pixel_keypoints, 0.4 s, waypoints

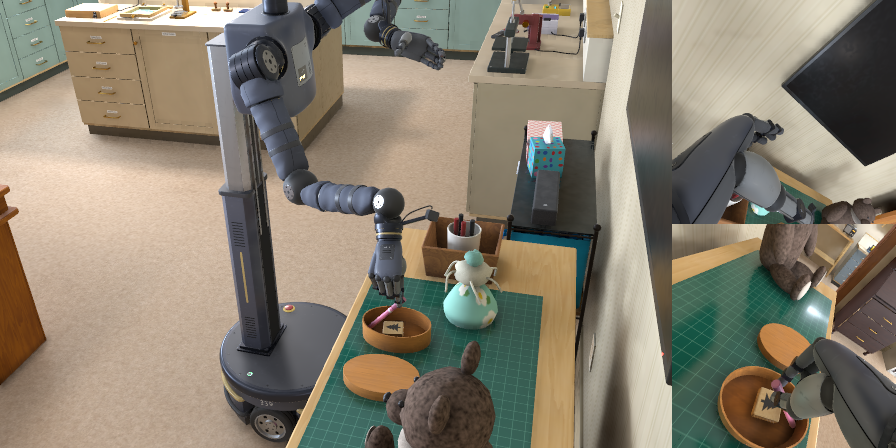R 146 173 1567, 19 87 46, -26 50 -83, 0, tips 15 37 125, 16 58 126, 6 44 66, -10 41 59, -21 40 54. L 219 -445 1786, -1 61 -79, -100 -5 -3, 96, tips 15 12 123, 21 -106 124, 4 -106 125, -13 -107 122, -28 -104 102. Camera 1909, -4 -86 -50

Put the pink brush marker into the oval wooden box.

R566561504574623504573631504t501509498i501491497m500500500r500500500l500500500 L578219500
